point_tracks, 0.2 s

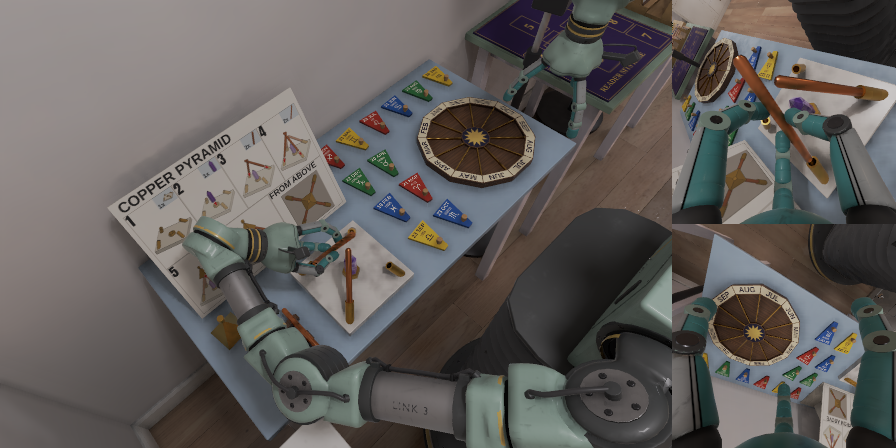R 423 -239 865, 7 53 84, -74 59 -31, 142, tips 0 -82 147, 71 41 147, -71 41 147. L -9 51 864, 83 8 55, 18 90 -41, 23, tips 0 9 145, 21 -13 146, -21 -14 146. Base. Camera 876, -7 -53 -84
0: (574.9, 47.6, 0.764)
1: (574.8, 80.6, 0.890)
2: (526.0, 122.4, 0.839)
3: (0.000, -0.082, 0.147)
4: (0.071, 0.041, 0.147)
5: (-0.071, 0.041, 0.147)
10: (274.8, 245.9, 0.798)
11: (332.5, 259.4, 0.855)
12: (328.5, 239.1, 0.873)
13: (0.000, 0.009, 0.145)
14: (0.021, -0.013, 0.146)
15: (-0.021, -0.014, 0.146)
base: (0.000, 0.000, 0.000)

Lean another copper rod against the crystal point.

0: (574.9, 47.6, 0.764)
1: (574.8, 80.6, 0.890)
2: (525.9, 122.4, 0.839)
10: (274.8, 247.3, 0.799)
11: (331.8, 256.8, 0.859)
12: (329.2, 243.7, 0.870)
13: (0.000, -0.001, 0.140)
14: (0.023, -0.006, 0.145)
15: (-0.022, -0.007, 0.145)
